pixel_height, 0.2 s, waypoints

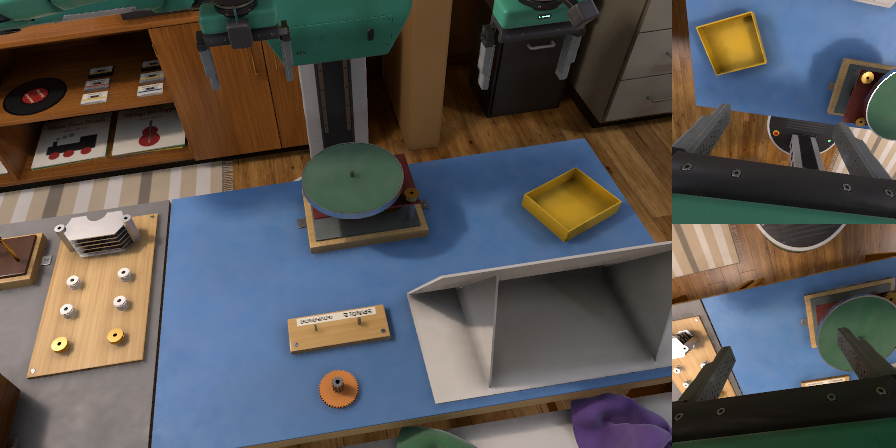R -173 505 760, 0 100 0, 99 0 11, 110. L 249 498 711, 0 100 0, -99 0 -11, 110. Base. Camera 784, -5 76 65, 100 7 0

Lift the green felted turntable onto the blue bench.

R251079276501500500500 L523078283501500500500 B520500500
